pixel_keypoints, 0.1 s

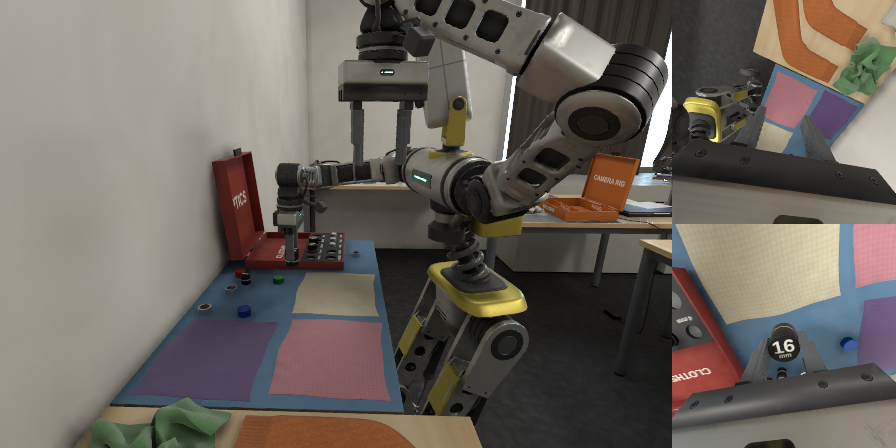R -118 77 992, -1 96 28, -8 27 -96, 38. L 61 -95 516, 0 96 28, -99 4 -14, 50. Base. Camera 466, 0 -96 -28

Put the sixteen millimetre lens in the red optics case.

R457471542460529537457538547 L545259501518398501566397501 B500500500
